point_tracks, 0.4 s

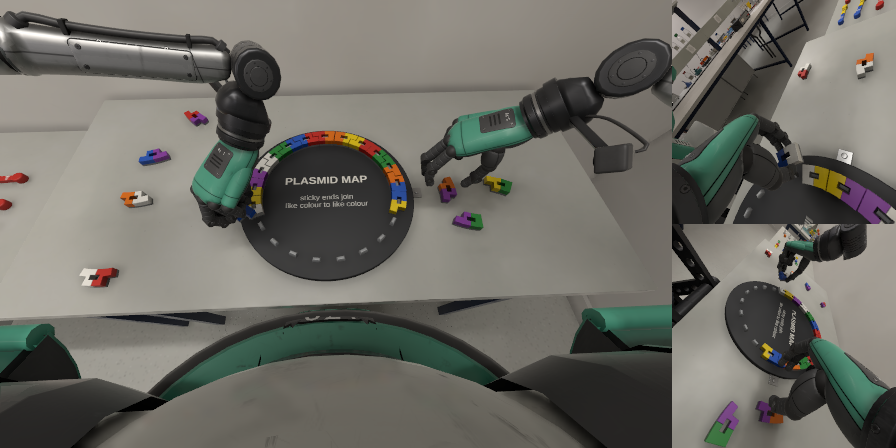R 203 -81 431, -1 43 90, -98 -16 7, 47, tips 15 16 124, 24 78 125, 7 77 125, -10 40 66, -21 39 60. L -174 -29 421, -1 44 90, 64 -68 34, 24, tips 15 -27 124, 23 -66 125, 6 -67 125, -10 -42 56, -22 -41 51. Base. Head -2 58. Camera 443, 0 -44 -90
0: (486.6, 124.5, 0.323)
1: (467.0, 180.9, 0.429)
2: (429.2, 175.3, 0.434)
3: (0.015, 0.016, 0.124)
4: (0.024, 0.078, 0.125)
5: (0.007, 0.077, 0.125)
6: (-0.010, 0.040, 0.066)
7: (-0.021, 0.039, 0.060)
10: (202.0, 159.8, 0.314)
11: (245.4, 198.0, 0.429)
12: (225.5, 214.8, 0.414)
13: (0.015, -0.027, 0.124)
14: (0.023, -0.066, 0.125)
15: (0.006, -0.067, 0.125)
16: (-0.010, -0.042, 0.056)
17: (-0.022, -0.041, 0.051)
base: (0.000, 0.000, 0.000)
head: (-0.044, 1.017)

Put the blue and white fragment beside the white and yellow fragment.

0: (486.8, 124.3, 0.323)
1: (467.2, 180.8, 0.429)
2: (429.1, 175.2, 0.433)
6: (-0.010, 0.040, 0.065)
7: (-0.021, 0.039, 0.059)
10: (227.7, 173.9, 0.328)
11: (261.3, 211.4, 0.439)
12: (246.2, 219.2, 0.432)
13: (0.017, -0.049, 0.117)
14: (0.022, -0.053, 0.121)
15: (0.006, -0.058, 0.121)
16: (-0.010, -0.043, 0.056)
17: (-0.021, -0.041, 0.051)
